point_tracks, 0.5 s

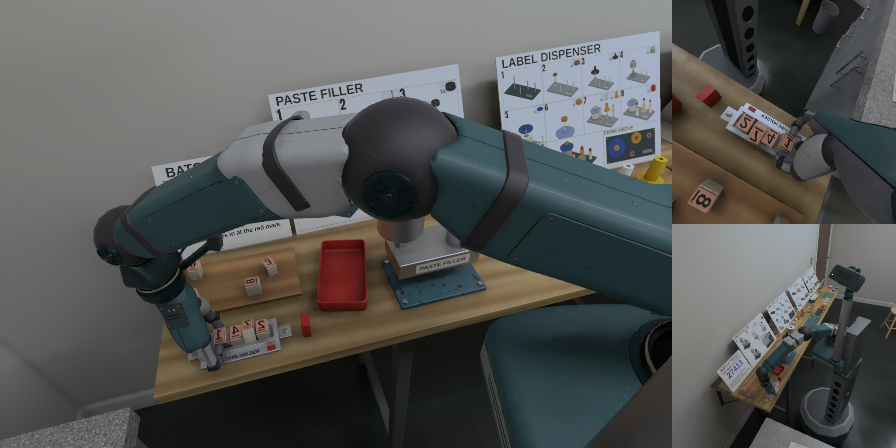R -201 167 650, 12 22 97, 14 96 -24, 0, tips 19 55 116, 24 88 99, 5 41 64. Camera 576, -7 -75 -66
0: (179.4, 323.8, 0.534)
1: (215.6, 315.7, 0.652)
2: (216.4, 327.8, 0.647)
3: (0.019, 0.055, 0.116)
4: (0.024, 0.088, 0.099)
5: (0.005, 0.041, 0.064)

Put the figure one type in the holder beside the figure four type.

0: (180.2, 324.5, 0.535)
1: (216.2, 316.2, 0.653)
2: (217.0, 328.2, 0.649)
3: (0.021, 0.065, 0.109)
4: (0.024, 0.083, 0.099)
